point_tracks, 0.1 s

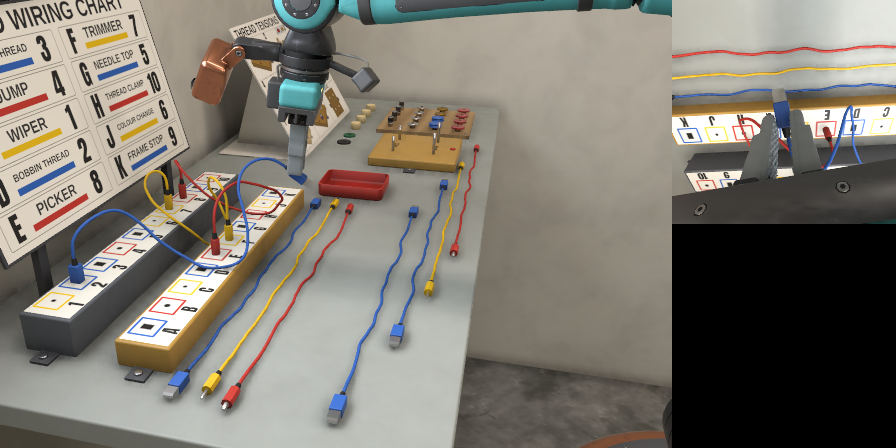R -55 -84 920, -11 90 43, -8 42 -90, 13. Base. Camera 455, 0 -91 -41
0: (303.2, 76.4, 0.869)
1: (296.9, 158.3, 0.935)
2: (293.6, 166.4, 0.906)
base: (0.000, 0.000, 0.000)

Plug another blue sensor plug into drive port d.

0: (298.0, 80.0, 0.827)
1: (279.8, 160.8, 0.896)
2: (272.6, 165.5, 0.880)
